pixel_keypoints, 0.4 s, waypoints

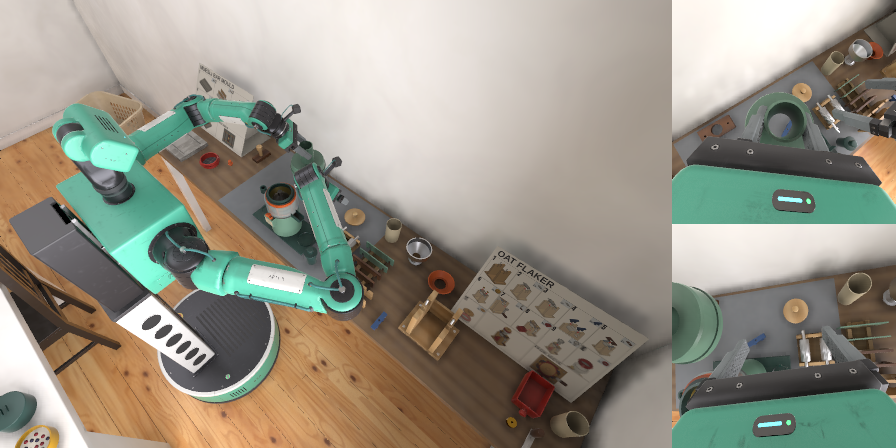R -12 -109 1197, 32 13 94, 78 54 -33, 110. L -103 -267 1236, 65 41 64, 7 81 -59, 50. Base. Camera 1158, -1 -58 -81

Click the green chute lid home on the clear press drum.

R506450505511449504530487491 L419377447446419448448401444 B500500500
